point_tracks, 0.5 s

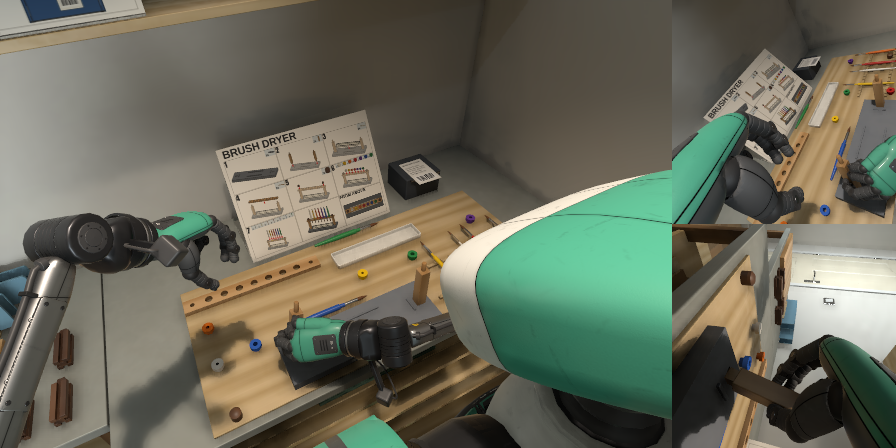R -76 214 774, -40 -4 91, -90 19 -39, 17, tips 16 30 124, 24 62 125, 6 62 124, -10 43 56, -22 42 51. L -173 67 592, 25 65 71, -30 75 -58, 34, tips 15 -22 124, 23 -72 125, 6 -71 125, -10 -40 66, -21 -39 60. Base. Camera 763, -5 -75 -66
0: (318.2, 353.9, 0.665)
1: (304.6, 330.0, 0.781)
2: (286.8, 335.5, 0.767)
3: (0.016, 0.030, 0.124)
4: (0.024, 0.062, 0.125)
5: (0.006, 0.062, 0.124)
6: (-0.010, 0.043, 0.056)
7: (-0.022, 0.042, 0.051)
10: (175.8, 213.6, 0.507)
11: (210.5, 282.8, 0.576)
12: (227.7, 253.2, 0.608)
13: (0.015, -0.022, 0.124)
14: (0.023, -0.072, 0.125)
15: (0.006, -0.071, 0.125)
16: (-0.010, -0.040, 0.066)
17: (-0.021, -0.039, 0.060)
base: (0.000, 0.000, 0.000)

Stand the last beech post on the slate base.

0: (312.3, 380.2, 0.660)
1: (297.5, 342.1, 0.772)
2: (287.2, 346.7, 0.765)
3: (0.016, 0.047, 0.118)
4: (0.023, 0.053, 0.122)
5: (0.006, 0.054, 0.122)
6: (-0.010, 0.043, 0.055)
7: (-0.021, 0.041, 0.051)
10: (175.6, 213.7, 0.506)
11: (210.3, 283.0, 0.576)
12: (227.5, 253.3, 0.608)
16: (-0.010, -0.041, 0.065)
